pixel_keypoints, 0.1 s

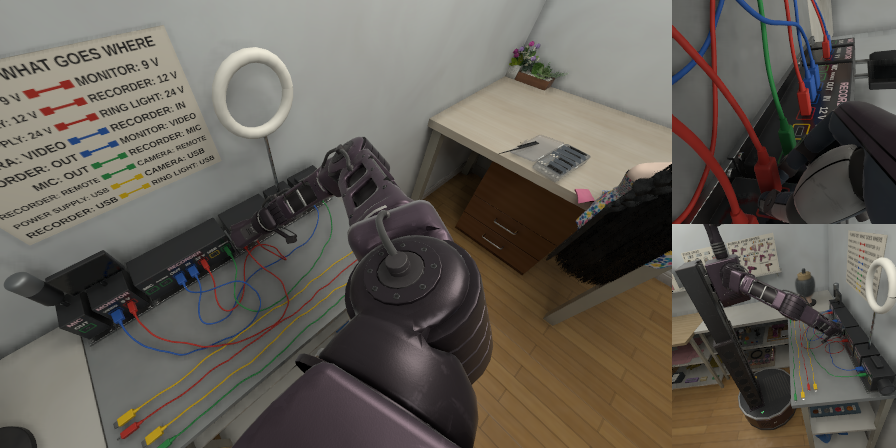R -273 50 772, -43 14 89, -75 49 -44, 1, tips 13 30 104, 13 50 106, 6 38 52, -9 36 47, -19 35 43. Base. Head -59 52. Camera 698, 0 -61 -79

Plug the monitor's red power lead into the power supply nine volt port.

R412518500409522498405526503t497511496i502486495m500500500r500500501l500500500 B500500500
